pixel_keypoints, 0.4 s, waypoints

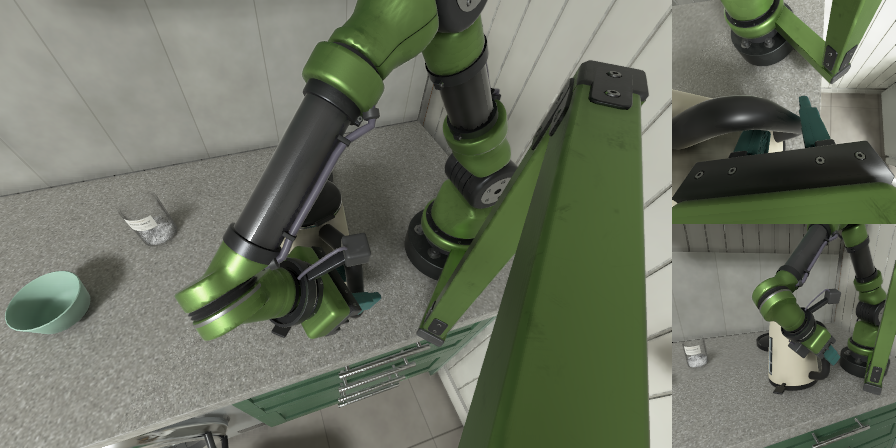R 34 90 425, 59 14 80, 51 71 -49, 38. Camera 540, 0 -63 -78

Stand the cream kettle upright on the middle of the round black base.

R464562509514550492522568538
